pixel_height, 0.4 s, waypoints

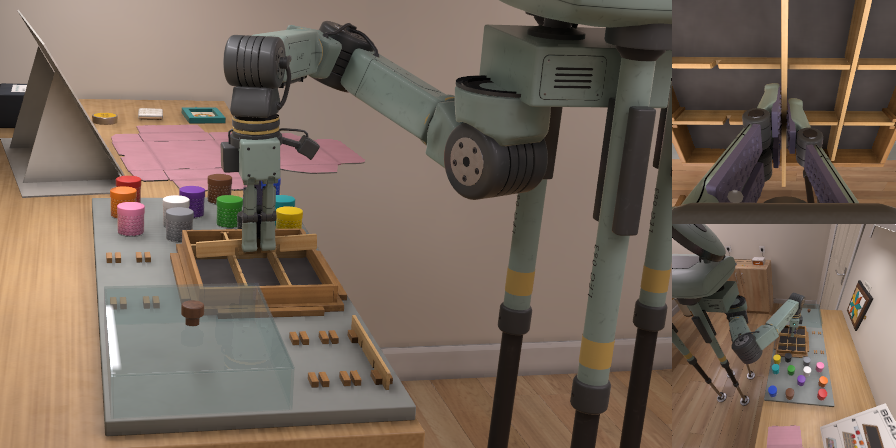R -79 496 1473, 5 100 2, -22 0 97, 3. Base. Camera 576, 2 30 95, 100 -6 0

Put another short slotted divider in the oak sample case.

R255242071499501501497 B500500500
